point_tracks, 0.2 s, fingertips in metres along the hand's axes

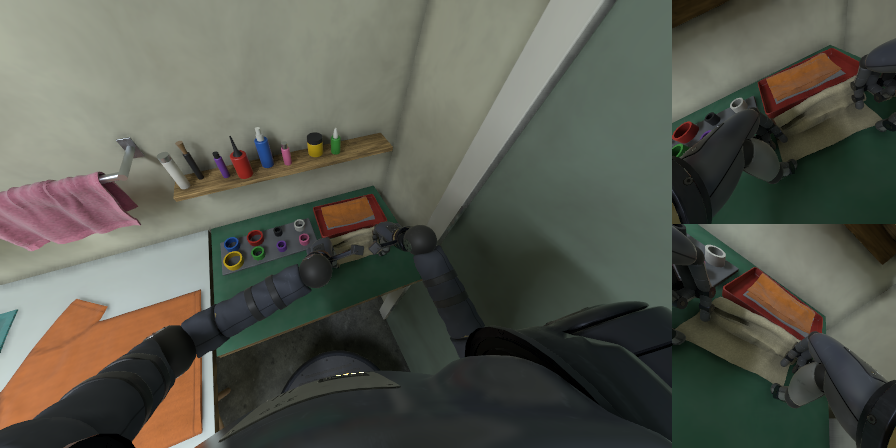R 138 75 733, -8 59 80, -27 -79 56, 18, tips 15 24 124, 15 70 125, 6 44 74, -10 40 66, -22 39 59. L -5 110 707, 29 48 82, 30 77 -56, 18, tips 15 -24 124, 15 -69 126, 6 -44 74, -10 -40 66, -22 -39 60. Base. Camera 653, 0 -59 -81
0: (386.7, 224.2, 0.637)
1: (379.4, 250.7, 0.723)
2: (375.0, 241.0, 0.744)
3 thumb: (0.015, 0.024, 0.124)
4 index: (0.015, 0.070, 0.125)
5 middle: (0.006, 0.044, 0.074)
6 ring: (-0.010, 0.040, 0.066)
7 little: (-0.022, 0.039, 0.059)
10: (320.4, 241.9, 0.608)
11: (335.3, 262.9, 0.697)
12: (331.9, 252.7, 0.718)
13 thumb: (0.015, -0.024, 0.124)
14 index: (0.015, -0.069, 0.126)
15 middle: (0.006, -0.044, 0.074)
16 ring: (-0.010, -0.040, 0.066)
17 little: (-0.022, -0.039, 0.060)
base: (0.000, 0.000, 0.000)

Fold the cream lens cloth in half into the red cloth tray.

0: (386.7, 224.4, 0.637)
1: (379.4, 250.9, 0.723)
2: (375.0, 241.2, 0.744)
10: (320.3, 242.0, 0.609)
11: (335.3, 262.9, 0.698)
12: (331.8, 252.7, 0.719)
14 index: (0.015, -0.070, 0.126)
15 middle: (0.006, -0.044, 0.075)
17 little: (-0.021, -0.039, 0.059)
